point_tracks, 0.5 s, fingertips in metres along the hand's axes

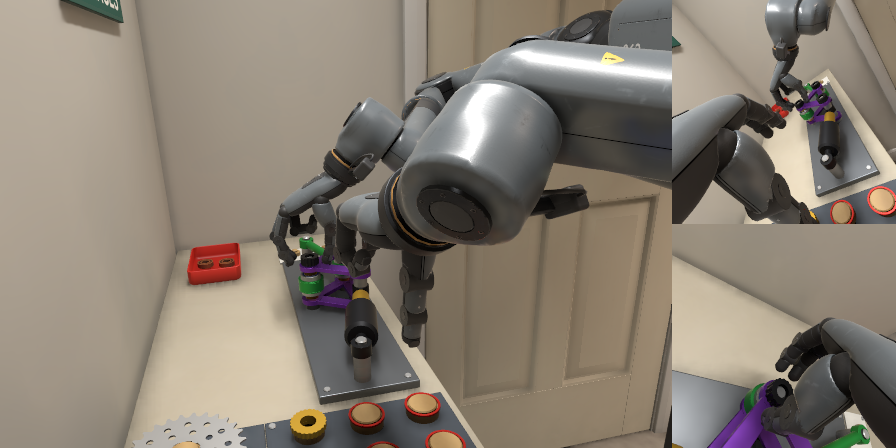R -44 49 789, 5 95 31, -99 0 15, 42, tips 17 17 124, 26 76 124, 6 76 124, -13 40 66. L 45 61 484, -7 80 59, 37 57 -73, 96, tips 17 13 122, 29 -106 123, 6 -108 124, -13 -40 67. Base. Camera 395, -5 -95 -31
0: (301.6, 180.3, 0.752)
1: (326.3, 254.3, 0.785)
2: (287.9, 254.1, 0.794)
3 thumb: (0.017, 0.017, 0.124)
4 index: (0.026, 0.076, 0.124)
5 middle: (0.006, 0.076, 0.124)
6 ring: (-0.013, 0.040, 0.066)
10: (399.7, 180.4, 0.413)
11: (410.1, 329.3, 0.442)
12: (357.4, 249.3, 0.527)
13 thumb: (0.017, 0.013, 0.122)
14 index: (0.029, -0.106, 0.123)
15 middle: (0.006, -0.108, 0.124)
16 ring: (-0.013, -0.040, 0.067)
base: (0.000, 0.000, 0.000)

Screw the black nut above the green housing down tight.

0: (301.9, 181.2, 0.752)
1: (324.0, 255.2, 0.786)
2: (290.5, 254.9, 0.794)
3 thumb: (0.017, 0.024, 0.124)
4 index: (0.026, 0.072, 0.124)
5 middle: (0.006, 0.071, 0.124)
6 ring: (-0.013, 0.041, 0.066)
10: (399.4, 180.5, 0.413)
11: (410.0, 329.4, 0.442)
12: (357.3, 249.3, 0.527)
14 index: (0.029, -0.106, 0.124)
15 middle: (0.006, -0.107, 0.124)
16 ring: (-0.013, -0.040, 0.066)
